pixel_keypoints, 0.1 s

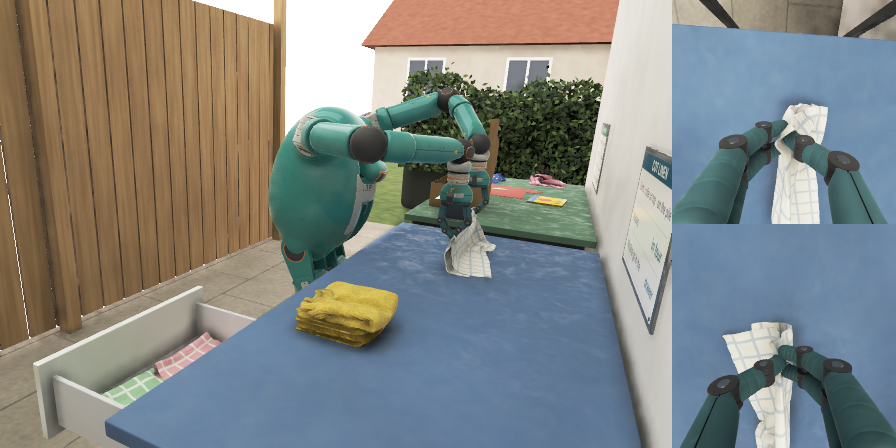R 338 26 1322, -3 97 25, -90 -14 40, 0, tips 0 -6 143, 12 2 144, -12 3 145. L 486 -47 1617, -2 96 27, 90 13 -42, 0, tips 0 7 145, 12 -3 147, -12 -2 145. Base. Camera 1290, 4 -97 -26

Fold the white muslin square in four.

R610460511609521511602519511t500517490i500488493m500485492 L630437510630486510624485510t500477488i500520489m500515492
